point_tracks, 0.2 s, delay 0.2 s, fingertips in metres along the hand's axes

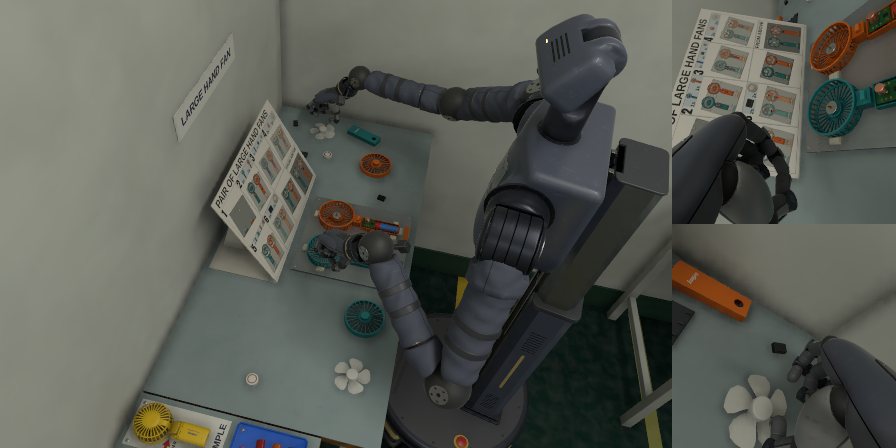R -43 -353 1756, -8 63 77, -91 -36 20, 23, tips 17 20 106, 16 74 108, 6 44 74, -10 40 66, -21 39 59. L -17 96 1268, -39 65 65, 35 76 -55, 0, tips 17 -40 106, 19 -52 108, 7 -44 68, -10 -42 60, -21 -41 55. Base. Camera 1169, 6 -64 -76
0: (324.7, 89.4, 1.664)
1: (328.3, 120.9, 1.752)
2: (316.7, 116.8, 1.761)
3 thumb: (0.017, 0.020, 0.106)
4 index: (0.016, 0.074, 0.108)
5 middle: (0.006, 0.044, 0.074)
6 ring: (-0.010, 0.040, 0.066)
7 little: (-0.021, 0.039, 0.059)
10: (348.1, 230.9, 1.190)
11: (329.4, 265.6, 1.262)
12: (326.6, 259.0, 1.273)
13 thumb: (0.017, -0.040, 0.106)
14 index: (0.019, -0.052, 0.108)
15 middle: (0.007, -0.044, 0.068)
16 ring: (-0.010, -0.042, 0.060)
17 little: (-0.021, -0.041, 0.055)
base: (0.000, 0.000, 0.000)

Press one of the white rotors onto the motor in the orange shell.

0: (324.5, 97.0, 1.686)
1: (328.0, 127.7, 1.774)
2: (316.6, 123.6, 1.782)
3 thumb: (0.016, 0.021, 0.107)
4 index: (0.016, 0.074, 0.107)
10: (348.0, 230.9, 1.190)
11: (329.4, 265.7, 1.262)
12: (326.5, 259.0, 1.273)
13 thumb: (0.018, -0.042, 0.105)
14 index: (0.019, -0.050, 0.106)
